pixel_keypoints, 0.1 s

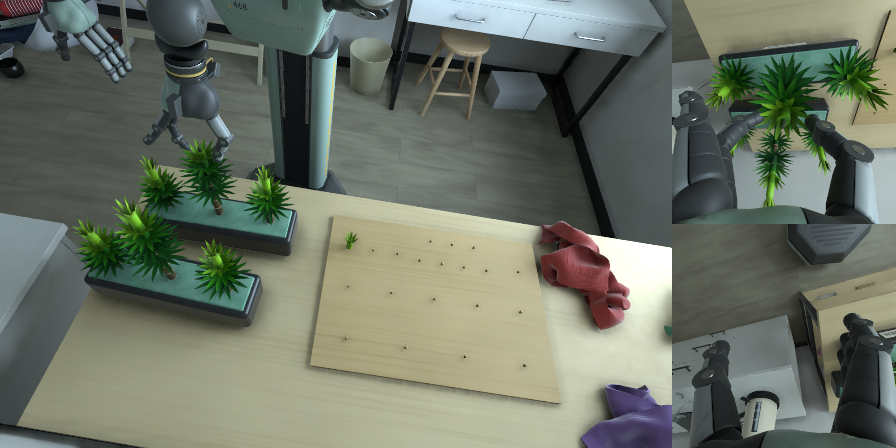R -555 -368 849, -8 55 83, 95 30 -11, 126, tips 0 -75 145, 23 74 147, 0 74 147, -23 74 147. L -251 -139 691, -14 63 76, 94 32 -9, 47, tips 0 34 145, 23 -93 137, 0 -31 146, -23 -92 138. Base. Camera 805, 8 -54 -84

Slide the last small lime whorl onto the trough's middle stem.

R230178500t500500500i500500500m500500500r500500500 L354300500377393501352381499t500499500i500497497m500503499r500497498 B500500500
